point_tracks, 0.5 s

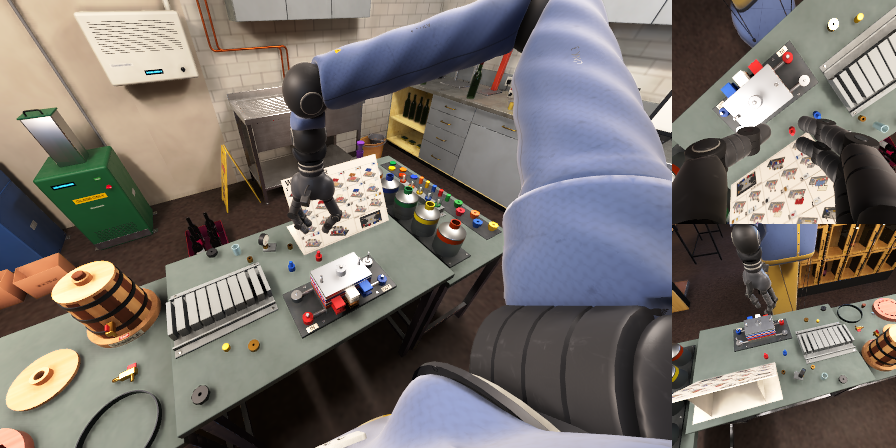R -58 5 705, 1 74 67, -98 -14 16, 33, tips 0 -29 176, 15 27 178, -15 27 178. Base. Camera 776, 0 -74 -67
0: (312.1, 189.7, 0.625)
1: (324.0, 225.9, 0.701)
2: (306.1, 223.3, 0.709)
3: (0.000, -0.029, 0.176)
4: (0.015, 0.027, 0.178)
5: (-0.015, 0.027, 0.178)
base: (0.000, 0.000, 0.000)

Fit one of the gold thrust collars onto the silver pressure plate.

0: (297.7, 199.5, 0.724)
1: (308.7, 231.2, 0.797)
2: (294.3, 226.7, 0.812)
3: (0.000, -0.029, 0.177)
4: (0.015, 0.027, 0.179)
